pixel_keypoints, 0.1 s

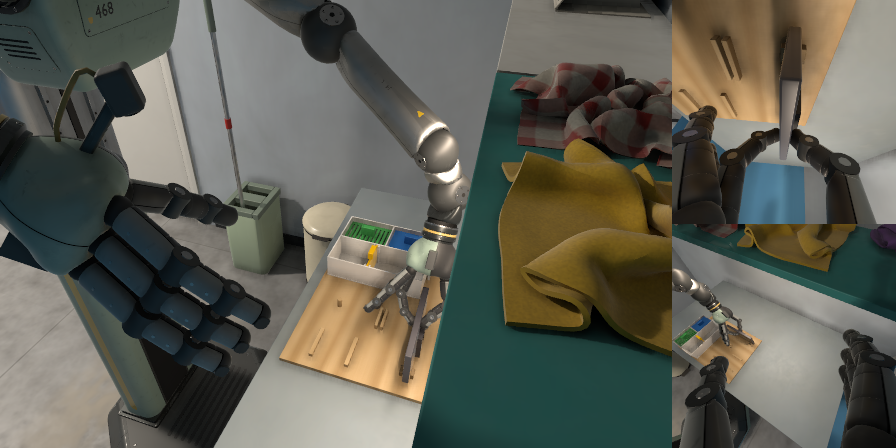R -86 30 345, 76 42 49, 23 53 -81, 126, tips 0 -75 145, 23 74 147, 0 74 147, -23 74 147. L 148 170 819, -22 97 12, 93 24 -26, 5, tips 0 14 144, 23 -81 144, 0 -9 146, -23 -87 141. Base. Camera 726, 0 -79 -61

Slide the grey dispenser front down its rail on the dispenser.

R220448501385483501390660501 L596533489585631490574627488t500476486i500501500m500538475r500498499
